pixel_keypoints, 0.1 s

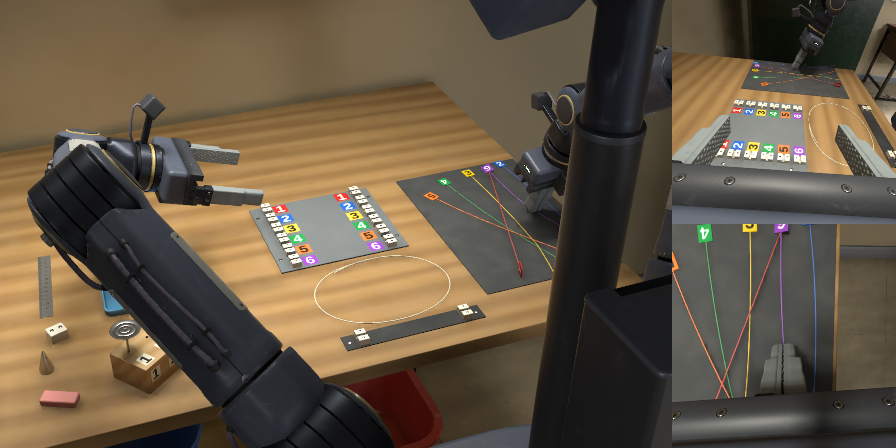R 313 -33 1487, -16 58 80, 90 -25 36, 0. L -132 -66 1322, 90 7 44, 35 51 -79, 110. Base. Camera 807, -1 -84 -55

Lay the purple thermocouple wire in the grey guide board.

R722395500688470499704464501 L322416500 B500500500
